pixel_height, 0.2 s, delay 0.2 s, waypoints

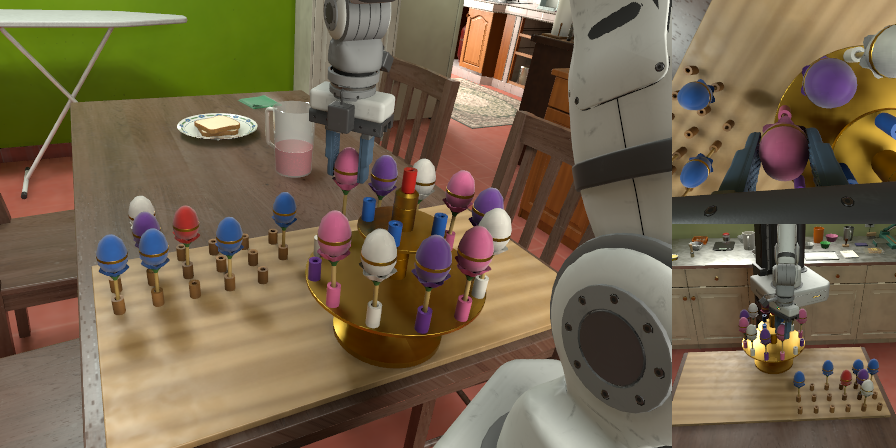R 38 297 691, 3 100 7, 90 1 -44, 39. Base. Camera 535, 3 49 87, 100 -7 0

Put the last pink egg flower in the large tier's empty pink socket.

R347180221501500502513 B500500500
